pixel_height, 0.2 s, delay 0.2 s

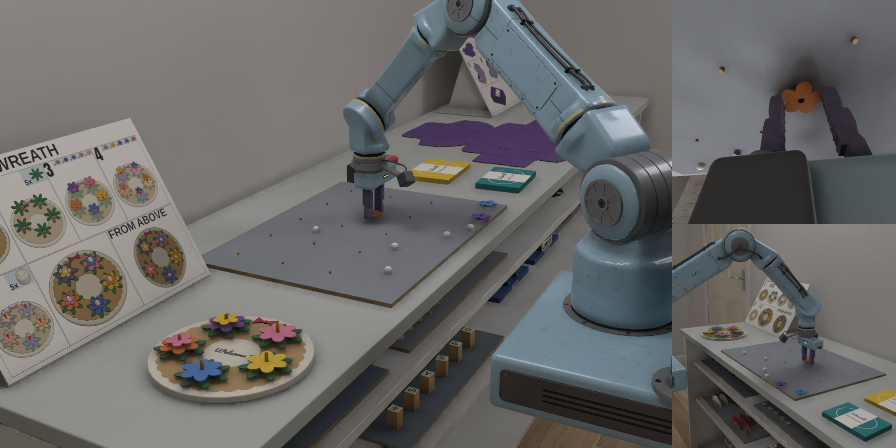R 53 531 1546, -1 100 0, 50 1 86, 34. Base. Camera 563, -1 34 94, 100 3 0

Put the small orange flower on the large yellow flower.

R361199074500501500466 B500500500
